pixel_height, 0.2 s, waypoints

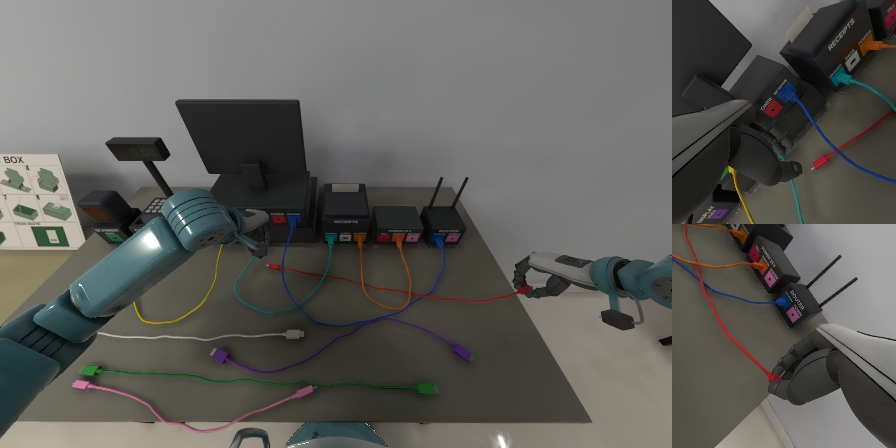R 426 461 249, 3 100 1, -36 0 93, 6, tips 16 36 124, 21 57 126, 4 57 125. L -174 419 331, -4 100 1, -14 0 -99, 21, tips 15 -29 125, 21 -64 125, 4 -65 125. Base. Head 0 46. Camera 518, 0 72 70, 100 0 0

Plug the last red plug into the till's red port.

R524288056500500500494t502518494i499489496m501494497 L269257059500501500493t500497500i500502500m500500500 B500500500 E500500
